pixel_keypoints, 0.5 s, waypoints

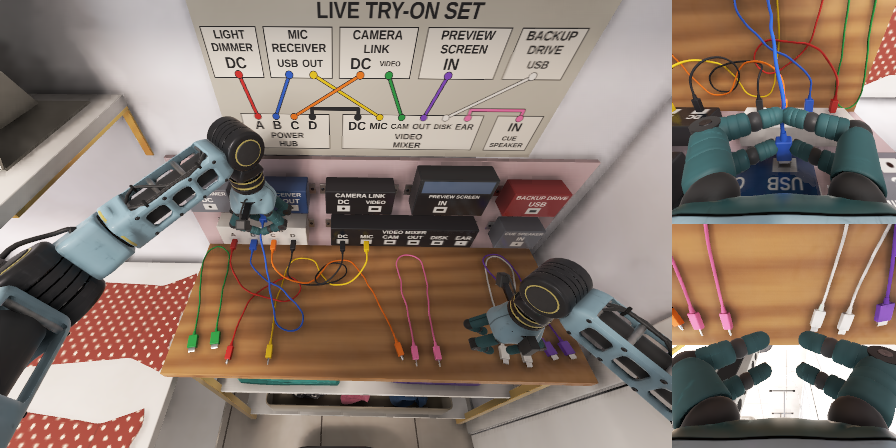R 314 239 580, 0 67 74, 100 1 -1, 24, tips 19 -20 109, 19 21 109, -19 20 109, -19 -21 109. L -158 11 631, 0 62 78, -100 -2 1, 0, tips 19 5 109, 19 -7 109, -19 -13 108, -19 13 108. Base. Head 0 49. Camera 670, 0 -66 -75

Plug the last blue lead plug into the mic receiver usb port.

R683638499643676499668676499t500500500i500500500m500500500r500500500 L415441512424500511433500511t500490491i500515486m500514489r500486490 B500500500
